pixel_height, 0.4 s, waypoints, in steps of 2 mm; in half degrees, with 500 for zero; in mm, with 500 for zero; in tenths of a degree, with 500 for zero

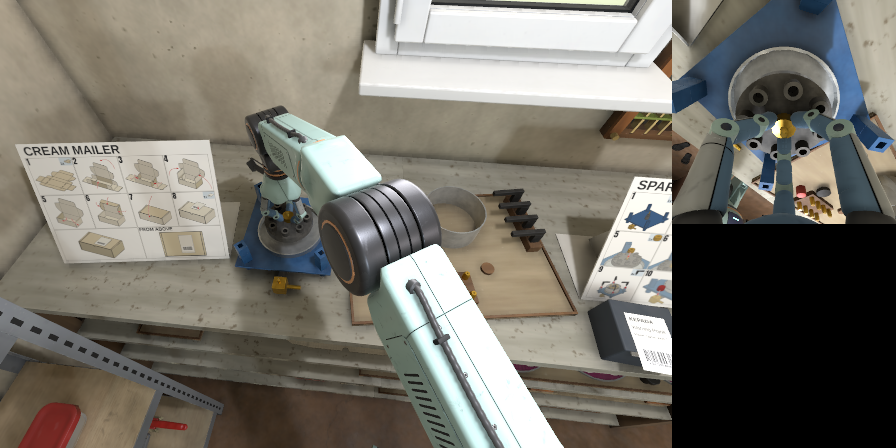R -119 622 484, 0 100 0, 92 0 39, 20, tips 0 -18 146, 15 9 146, -16 10 146. Base. Camera 1545, 0 81 59, 100 0 0

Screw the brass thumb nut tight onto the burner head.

R287214462500595500485t500521488i473487481m526481482 B500500500
